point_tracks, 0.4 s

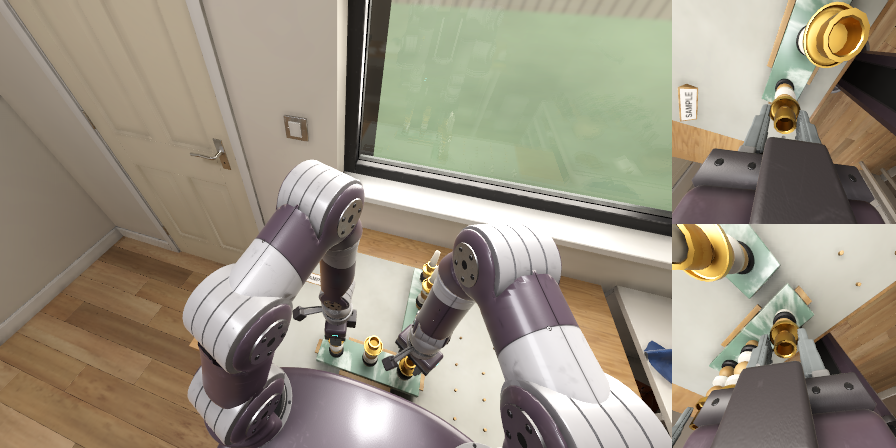R 192 355 707, 1 68 74, 62 58 -54, 39. L 2 288 728, 0 68 73, -10 73 -68, 39. Base. Camera 897, 0 -68 -74
0: (419.7, 344.4, 0.619)
1: (401.0, 351.4, 0.723)
2: (418.4, 370.6, 0.692)
10: (336.1, 311.7, 0.640)
11: (334.8, 342.9, 0.708)
12: (336.9, 320.9, 0.748)
base: (0.000, 0.000, 0.000)

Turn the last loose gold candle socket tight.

0: (419.9, 344.9, 0.619)
1: (397.9, 361.0, 0.707)
2: (420.7, 361.4, 0.707)
10: (336.1, 311.6, 0.640)
11: (343.8, 339.4, 0.715)
12: (328.0, 323.9, 0.742)
